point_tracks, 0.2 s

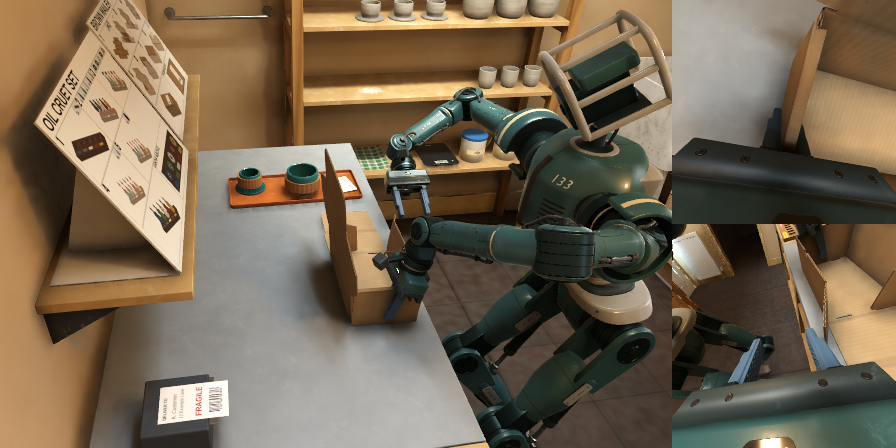R 202 -31 1520, 14 86 -49, -98 7 -16, 59. L 112 186 1248, -35 81 46, -20 -55 81, 9. Base. Camera 1728, 3 -83 -55
0: (403.9, 173.2, 1.578)
1: (427.4, 210.3, 1.526)
2: (398.3, 212.2, 1.513)
10: (410.3, 266.2, 1.193)
11: (385.5, 305.6, 1.260)
12: (389.1, 314.7, 1.236)
base: (0.000, 0.000, 0.000)

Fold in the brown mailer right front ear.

0: (393.2, 176.4, 1.562)
1: (417.3, 213.8, 1.511)
2: (386.7, 215.9, 1.497)
10: (410.2, 267.6, 1.194)
11: (385.5, 308.2, 1.258)
12: (388.1, 314.5, 1.241)
